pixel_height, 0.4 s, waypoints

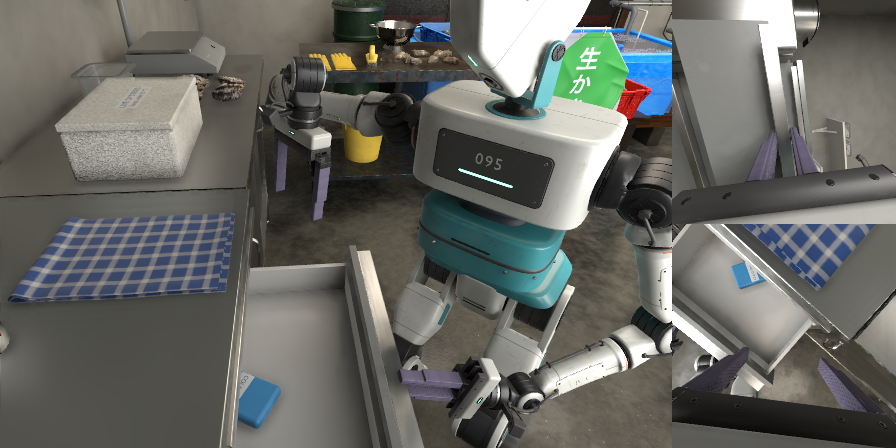R -75 488 794, -10 99 -5, -62 -2 78, 128. L 131 685 483, -96 -27 -11, 27 -96 3, 24. Camera 780, 1 57 82, 100 -2 0

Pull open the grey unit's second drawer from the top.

R306230263494518508500 L411381094500500501476
